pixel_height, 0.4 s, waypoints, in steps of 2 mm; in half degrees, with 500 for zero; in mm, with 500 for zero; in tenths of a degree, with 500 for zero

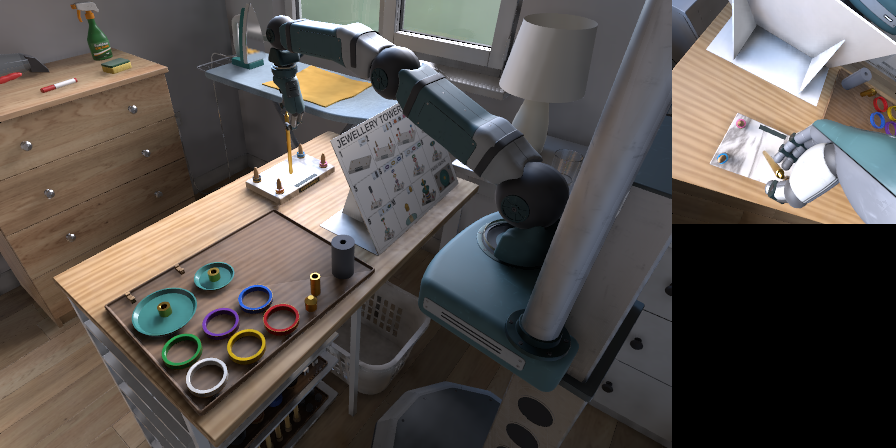R -139 506 1147, -33 78 53, 40 63 -67, 25, tips 15 27 124, 24 67 126, 7 67 125. Base. Camera 1534, 0 61 79, 100 0 0

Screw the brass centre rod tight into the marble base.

R286116514500501500491t500504500i500494500m500495500 B500500500
